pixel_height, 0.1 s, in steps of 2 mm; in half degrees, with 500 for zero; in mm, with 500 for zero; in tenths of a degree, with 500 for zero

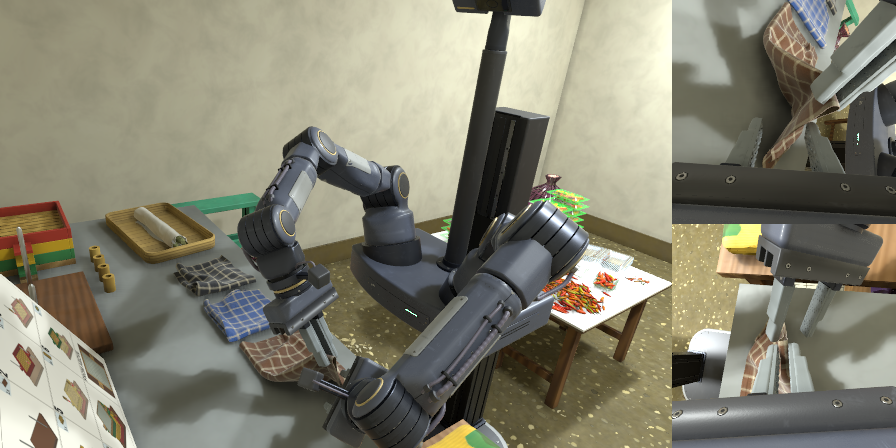R 20 491 618, 47 87 -19, -64 19 -74, 10. L 46 542 592, -21 58 79, 41 -68 61, 45. Base. Camera 1390, 3 39 92, 100 -7 0

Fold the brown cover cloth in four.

R325354449500500500497 L338390424500500500500 B500500500
